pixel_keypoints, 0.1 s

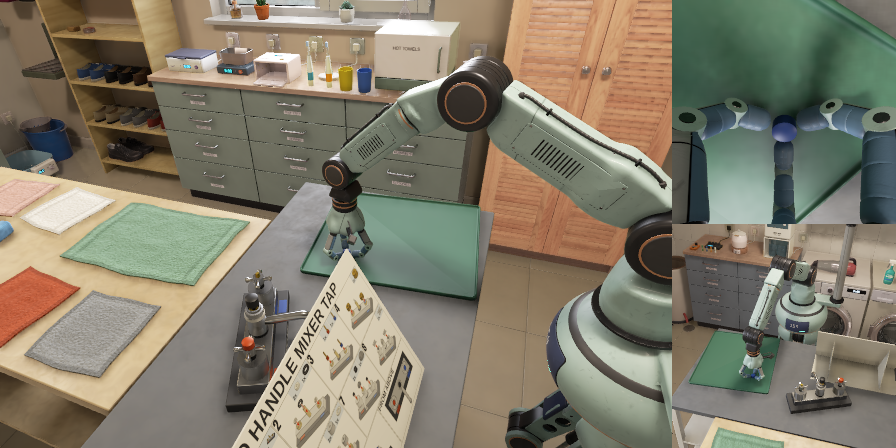R 28 79 1138, 5 81 58, -93 -18 32, 26, tips 0 -21 133, 18 10 132, -18 10 132. Base. Camera 738, -5 -81 -59

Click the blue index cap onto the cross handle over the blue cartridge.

R508487500517545501502541499t500502500i498499500m502499500
